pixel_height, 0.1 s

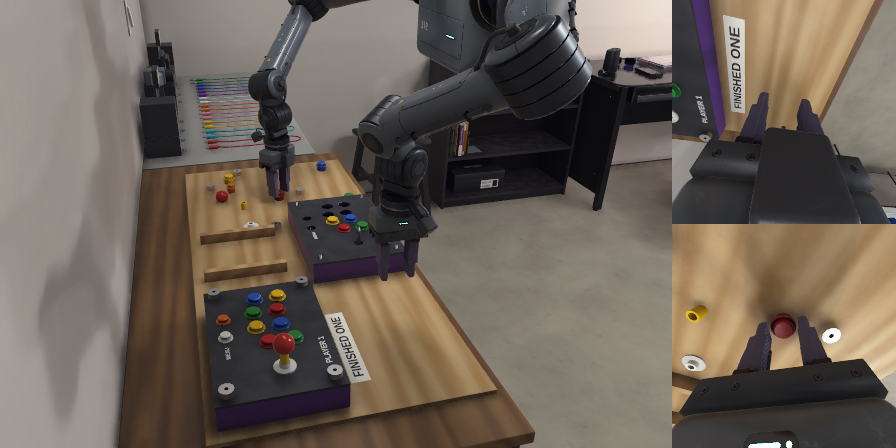R -160 680 1507, 0 100 0, 58 0 81, 36. L 106 578 924, 0 100 0, 97 0 25, 40. Base. Camera 720, 0 46 89, 100 0 0

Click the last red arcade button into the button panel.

R278188040500500500481 L395269143 B500500500
